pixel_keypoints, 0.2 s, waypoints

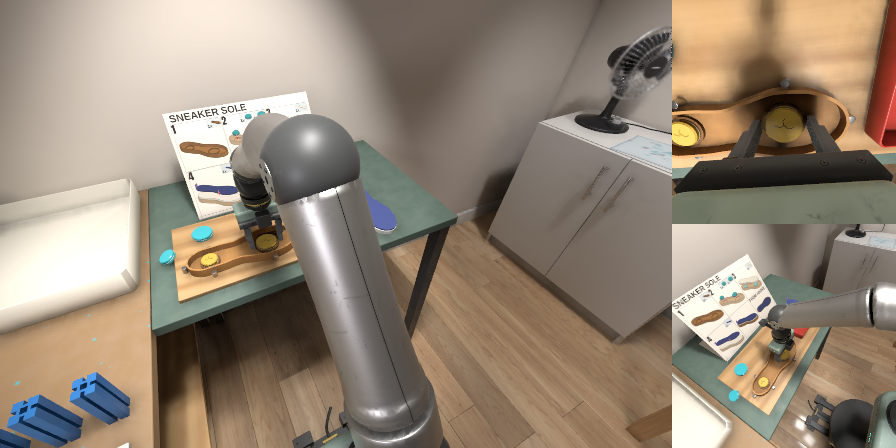R -181 40 766, 0 75 66, 90 -29 33, 63. Camera 572, 0 -75 -66

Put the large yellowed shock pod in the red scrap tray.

R421466499423525510437518490
